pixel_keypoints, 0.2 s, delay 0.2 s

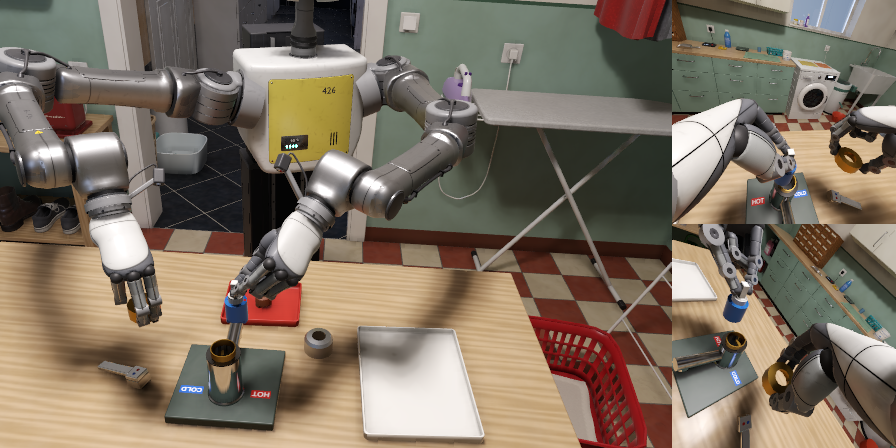R -301 126 855, -6 85 53, 49 48 -73, 42, tips 14 20 134, 26 79 136, 7 79 136, -11 47 60. L -148 97 838, -73 60 33, -5 -53 85, 0, tips 17 -38 134, 18 -58 135, 7 -49 68, -11 -46 60. Base. Camera 773, 6 -85 -52

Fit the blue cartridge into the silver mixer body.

R297522500304604494311631507t496514497i499493499m500494498r500499500 L442565508389619514386631514t502478491i504522490m500500500r500500500 B500500500
